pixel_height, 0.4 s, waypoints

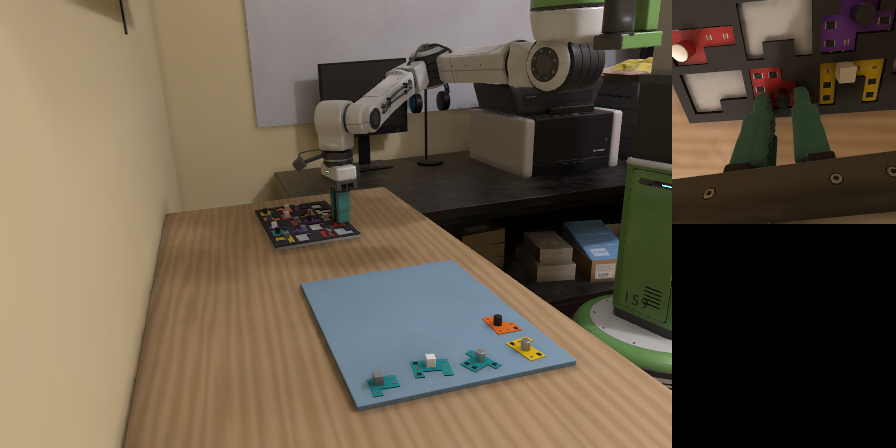R -11 376 1192, 0 100 0, -39 0 92, 19. Base. Camera 404, -2 32 95, 100 6 0

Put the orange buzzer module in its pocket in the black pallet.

R340206051500500500500 B500500500
